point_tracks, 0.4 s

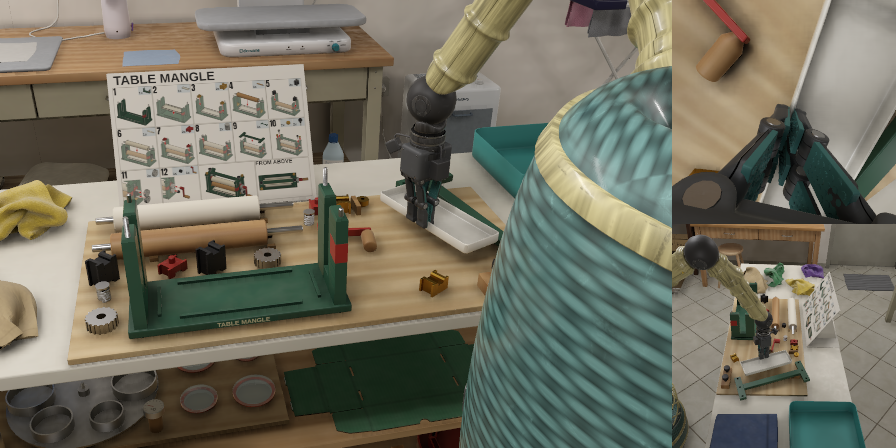R 162 -18 1328, -2 87 49, 82 -27 51, 3. Base. Camera 706, 2 -87 -49
0: (424.8, 156.3, 1.269)
1: (414.9, 215.2, 1.322)
2: (423.7, 212.1, 1.334)
base: (0.000, 0.000, 0.000)

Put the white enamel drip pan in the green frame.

0: (405.6, 126.1, 1.190)
1: (397.6, 190.5, 1.241)
2: (404.3, 187.0, 1.255)
